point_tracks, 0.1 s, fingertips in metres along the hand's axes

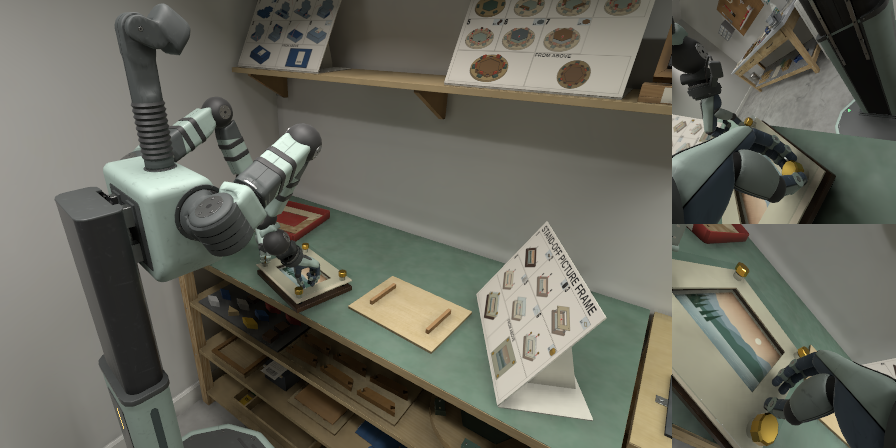R -86 174 1229, 1 90 44, 78 -28 56, 14, tips 13 26 105, 20 53 105, 5 53 105, -8 34 55. L -233 112 1361, -1 90 44, -36 -41 83, 14, tips 17 -24 104, 21 -51 105, 5 -51 105, -9 -35 49. Base. Camera 1617, -1 -90 -43
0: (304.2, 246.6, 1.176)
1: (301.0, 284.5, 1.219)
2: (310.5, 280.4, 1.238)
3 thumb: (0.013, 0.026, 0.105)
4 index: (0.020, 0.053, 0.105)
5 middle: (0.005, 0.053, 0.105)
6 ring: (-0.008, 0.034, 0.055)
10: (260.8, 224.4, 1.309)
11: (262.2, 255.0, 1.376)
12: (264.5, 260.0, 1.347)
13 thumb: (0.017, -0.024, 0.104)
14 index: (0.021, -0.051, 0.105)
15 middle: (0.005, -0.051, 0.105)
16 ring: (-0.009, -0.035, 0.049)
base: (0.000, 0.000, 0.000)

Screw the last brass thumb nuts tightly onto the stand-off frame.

0: (304.4, 246.7, 1.177)
1: (301.2, 284.6, 1.219)
2: (310.8, 280.4, 1.239)
3 thumb: (0.012, 0.025, 0.105)
10: (261.3, 224.8, 1.310)
11: (263.4, 256.5, 1.370)
12: (264.8, 259.5, 1.353)
13 thumb: (0.013, -0.029, 0.104)
14 index: (0.020, -0.050, 0.105)
15 middle: (0.005, -0.049, 0.105)
16 ring: (-0.009, -0.035, 0.052)
